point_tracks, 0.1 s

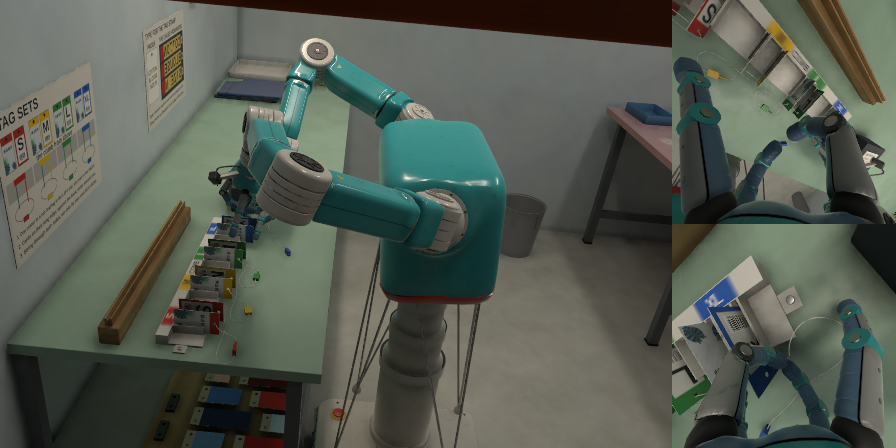R -217 -2 1614, -39 86 33, 89 26 37, 0, tips 0 -5 112, 75 0 122, 0 6 112, -76 0 121. L -199 -29 1323, -27 75 60, -96 -28 -8, 12, tips 0 13 111, 95 0 110, 0 -13 111, -96 0 109. Base. Camera 788, 8 -88 -46
0: (267.7, 181.4, 1.574)
1: (247.8, 221.2, 1.610)
2: (255.1, 223.2, 1.617)
3: (0.000, -0.005, 0.112)
4: (0.075, 0.000, 0.122)
5: (0.000, 0.006, 0.112)
6: (-0.076, 0.000, 0.121)
10: (252.5, 163.9, 1.250)
11: (234.2, 207.2, 1.321)
12: (248.9, 211.5, 1.324)
13: (0.000, 0.013, 0.111)
14: (0.095, 0.000, 0.110)
15: (0.000, -0.013, 0.111)
16: (-0.096, 0.000, 0.109)
base: (0.000, 0.000, 0.000)

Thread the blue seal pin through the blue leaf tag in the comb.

0: (267.5, 181.8, 1.571)
1: (247.6, 221.6, 1.607)
2: (254.9, 223.6, 1.614)
3: (0.000, -0.001, 0.108)
4: (0.076, 0.000, 0.122)
5: (0.000, -0.001, 0.107)
6: (-0.075, 0.000, 0.122)
10: (252.6, 163.8, 1.251)
11: (234.3, 207.1, 1.321)
12: (249.0, 211.5, 1.324)
13: (0.000, 0.014, 0.111)
14: (0.097, 0.000, 0.108)
16: (-0.097, 0.000, 0.108)
